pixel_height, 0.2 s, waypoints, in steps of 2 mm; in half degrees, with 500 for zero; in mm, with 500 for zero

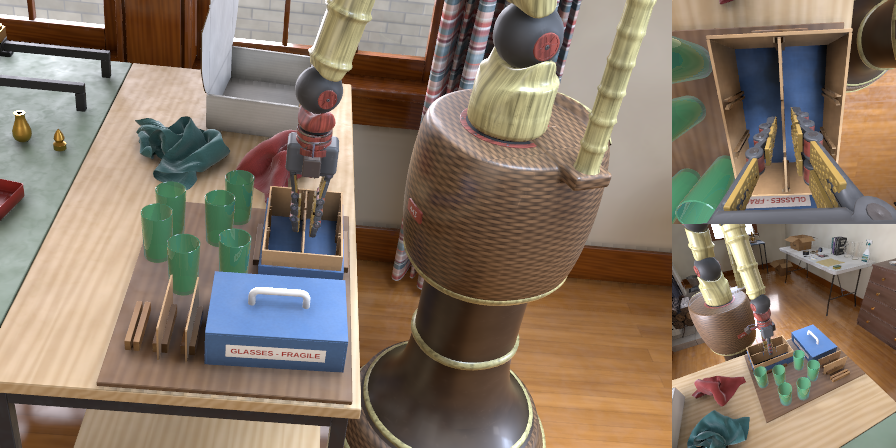R 35 891 1285, 0 100 0, 100 0 0, 20. Camera 1729, 6 57 82, 99 -11 0

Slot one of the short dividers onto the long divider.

R305214426500500500500
